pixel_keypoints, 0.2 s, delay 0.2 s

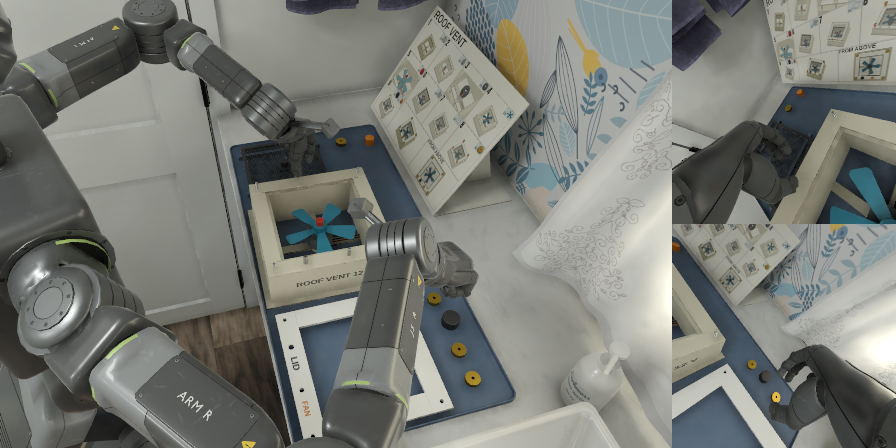R 149 106 818, -2 67 74, 80 -43 41, 38, tips 15 20 124, 24 73 125, 6 73 125, -10 41 66, -21 39 60. L -71 -123 1068, -1 68 73, -27 70 -66, 32, tips 15 -24 125, 24 -70 125, 7 -70 125, -10 -40 66, -21 -39 60. Base. Camera 822, 2 -68 -74

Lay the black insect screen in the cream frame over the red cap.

R607527501579615499608587502t500501500i500500500m500500500r500500500l499500500 L448323581446404574455379575t500501500i500500500m500500500r500500500l499500500 B500500500
